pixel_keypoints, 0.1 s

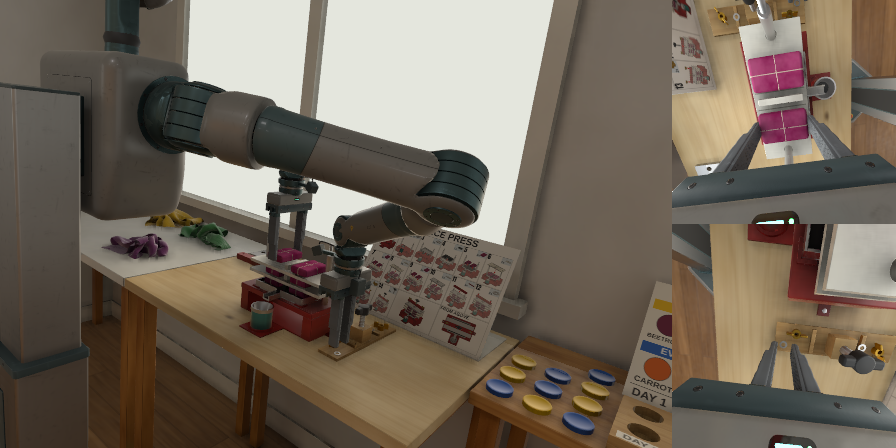R 7 266 1075, -11 97 22, 66 -10 75, 25. L -137 78 1257, -11 97 22, -62 11 -77, 84. Base. Camera 542, 11 -97 -22

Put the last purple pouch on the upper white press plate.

R508597500 L453482502432552497463541506 B500500500
